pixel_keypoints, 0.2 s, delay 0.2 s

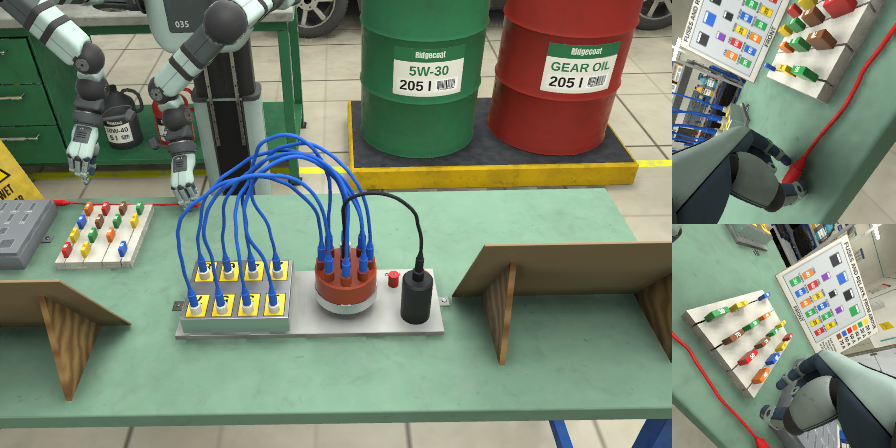R -575 -112 1383, -18 76 62, -4 62 -78, 14, tips 13 21 105, 13 58 106, 6 36 63, -8 34 55. L -348 -51 1425, 23 77 60, 5 -62 78, 14, tips 13 -21 104, 12 -58 105, 5 -37 62, -8 -34 55. Base. Camera 856, -2 -78 -63

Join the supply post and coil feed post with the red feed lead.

R250361500t500500500i500501500m500500500r500500500 L335405500356462498353472502t500496500i501506500m500500500r500500500 B500500500
